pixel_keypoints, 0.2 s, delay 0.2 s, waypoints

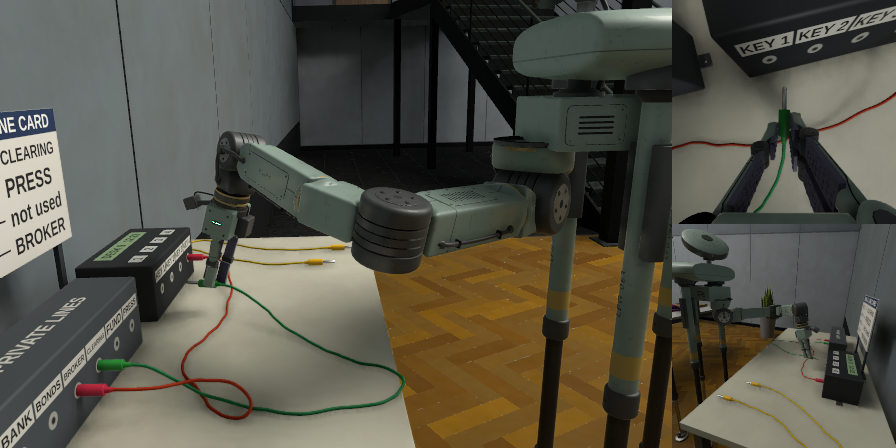R -232 98 1020, -28 91 31, 23 -25 94, 14. Base. Camera 417, -2 -97 -25

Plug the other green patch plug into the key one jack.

R380493514364583512366578500 B500500500
